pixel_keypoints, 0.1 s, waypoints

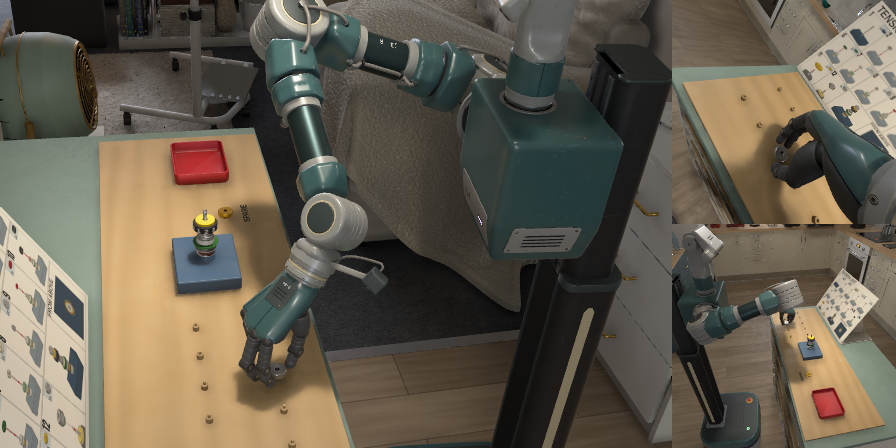R -81 200 1199, -6 81 58, -73 36 -58, 29, tips 15 24 124, 24 68 125, 6 69 125, -10 42 57, -22 41 52. Base. Camera 894, 7 -81 -58

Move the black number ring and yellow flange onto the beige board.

R444615500456700501427726499t500499500i500502500m500501500r500499504l501499503 B500500500
